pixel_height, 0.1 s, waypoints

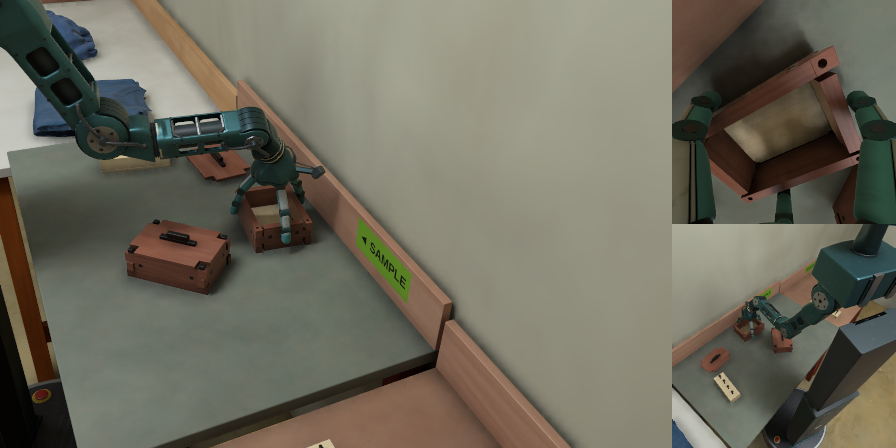R -77 821 1220, 0 100 0, -62 0 -78, 148, tips 0 -86 152, 75 43 152, -75 43 152. Base. Camera 860, 4 56 82, 100 -7 0

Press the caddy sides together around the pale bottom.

R273215035500500500484t500514501i488494501m511494501 B500500500
